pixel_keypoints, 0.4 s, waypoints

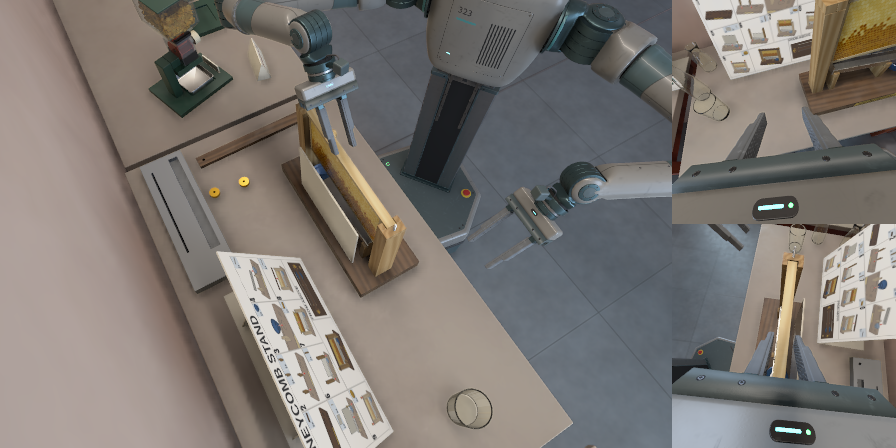R 17 -189 1002, 27 78 57, -87 45 -21, 37. L 352 64 1012, -63 58 51, -40 -81 42, 66. Base. Camera 1178, 1 -42 -91

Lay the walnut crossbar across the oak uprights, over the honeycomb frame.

R440254513468312530454332522 L687495501635516501654561501 B500500500
